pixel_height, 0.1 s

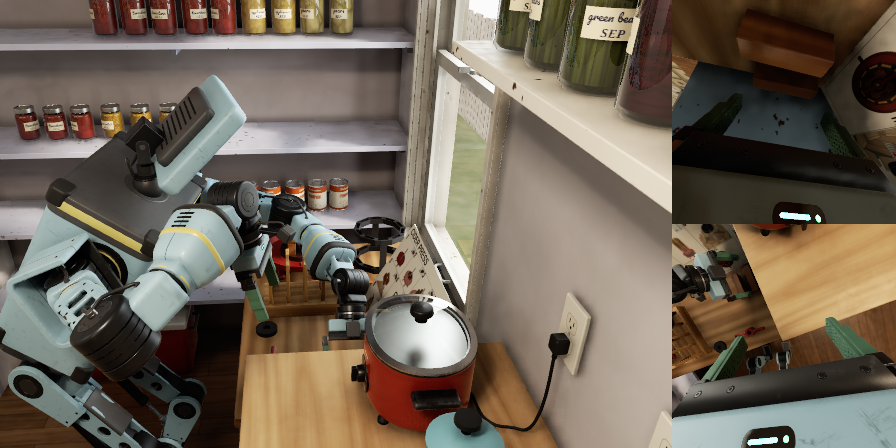R -125 635 924, 26 97 -2, -8 0 -100, 110. L 50 923 1038, 4 76 -65, 100 0 6, 110. Base. Camera 1004, 0 46 89, 100 -1 0

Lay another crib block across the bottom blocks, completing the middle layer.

L351378061499499500500 B500500500
